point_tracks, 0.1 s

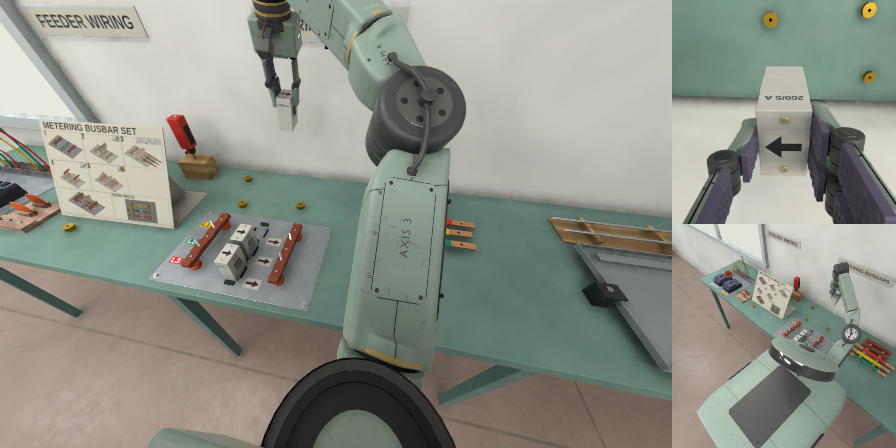R -118 -303 528, -5 48 88, -99 -14 3, 33. Base. Head 12 45. Camera 500, 0 -71 -71
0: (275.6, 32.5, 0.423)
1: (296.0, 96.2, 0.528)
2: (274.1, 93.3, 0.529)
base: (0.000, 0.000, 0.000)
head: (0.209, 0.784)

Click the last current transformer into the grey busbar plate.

0: (262.1, 47.3, 0.421)
1: (284.0, 108.2, 0.524)
2: (267.5, 106.4, 0.526)
